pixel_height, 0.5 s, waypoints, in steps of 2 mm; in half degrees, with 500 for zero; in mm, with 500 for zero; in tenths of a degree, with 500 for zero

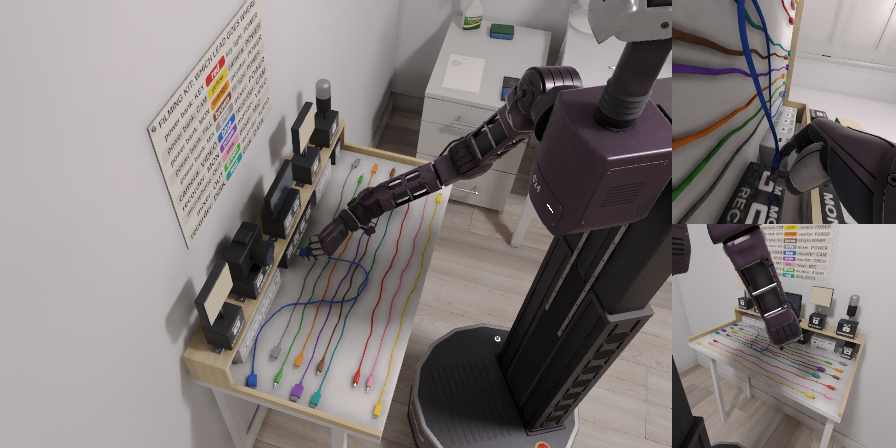R -73 1213 877, -84 54 7, -18 -15 -97, 5, tips 13 29 104, 16 56 108, 6 38 53, -8 36 46, -17 32 46. Base. Camera 2048, 0 78 62, 100 0 0

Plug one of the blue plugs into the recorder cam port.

R301252412504510506495t504521491i501477492m500501499r500500500l500501500 B499500500
